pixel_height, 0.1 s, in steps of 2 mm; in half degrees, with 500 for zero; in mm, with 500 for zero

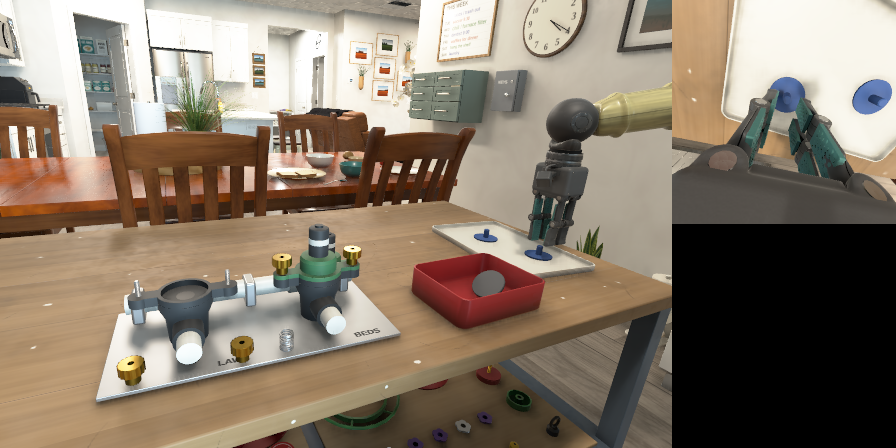R 458 251 754, 0 100 0, -37 0 93, 27. Camera 1105, 1 31 95, 100 -4 0

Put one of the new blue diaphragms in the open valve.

R545240419
